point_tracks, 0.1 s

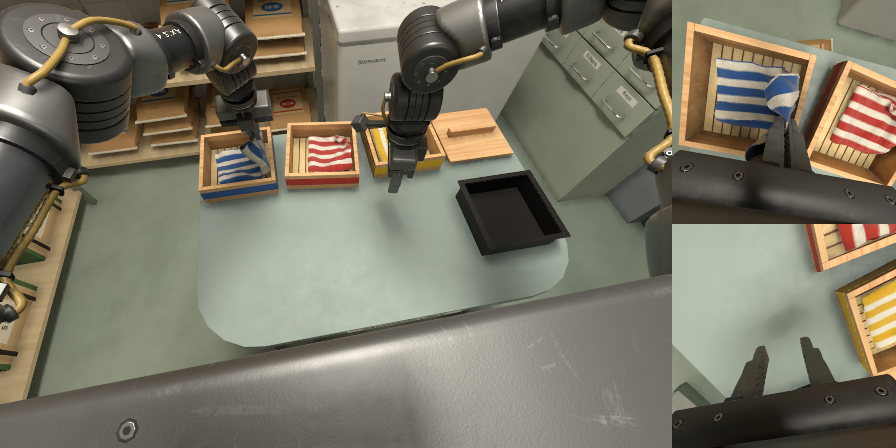R 125 -98 669, 1 49 87, 8 -87 49, 40. L -198 -217 751, -3 31 95, 98 -16 9, 3. Camera 686, 0 -49 -87
0: (402.9, 137.0, 0.565)
1: (392.7, 188.9, 0.655)
2: (392.5, 166.8, 0.684)
10: (240.7, 99.8, 0.637)
11: (258.2, 133.0, 0.752)
12: (248.5, 134.3, 0.750)

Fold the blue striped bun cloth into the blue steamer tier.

0: (402.8, 137.0, 0.565)
1: (392.7, 189.0, 0.655)
2: (392.5, 166.8, 0.684)
10: (239.8, 100.2, 0.638)
11: (256.7, 133.4, 0.753)
12: (248.5, 134.5, 0.751)
